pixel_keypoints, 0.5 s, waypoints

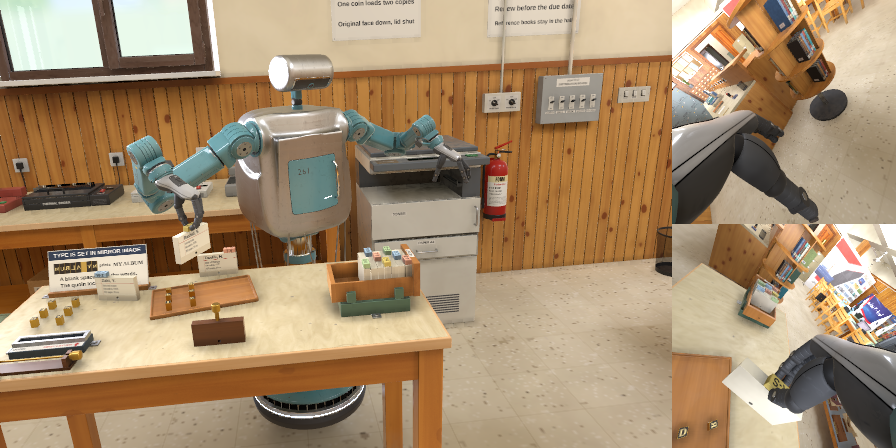R -391 0 1333, 5 96 29, 92 7 -38, 13, tips 16 32 124, 21 60 125, 5 60 126. L 429 -167 1861, 5 95 30, -93 -6 36, 96, tips 15 12 123, 21 -106 124, 4 -106 125. Base. Camera 631, -5 -95 -30

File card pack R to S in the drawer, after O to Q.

R349433499352498498357499501t502519493i499487495m500492497 L613384500 B502505510
